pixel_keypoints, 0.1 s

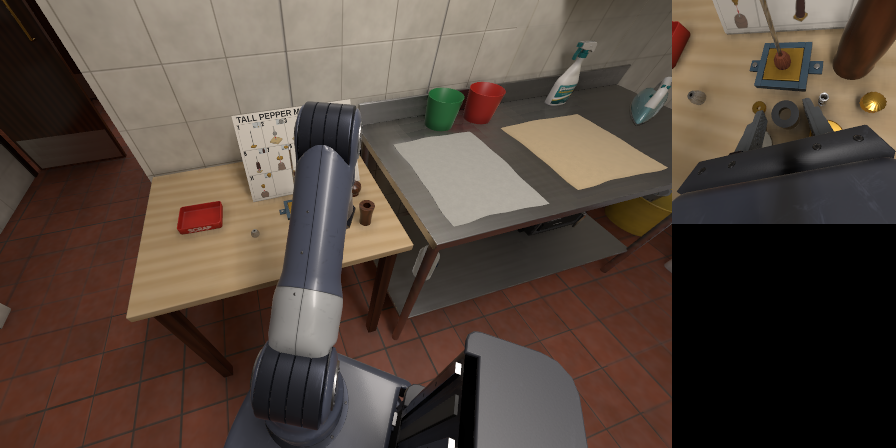R -89 -14 957, -45 5 89, 77 -48 41, 54. Camera 745, 0 -66 -75

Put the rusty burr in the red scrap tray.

R488481479
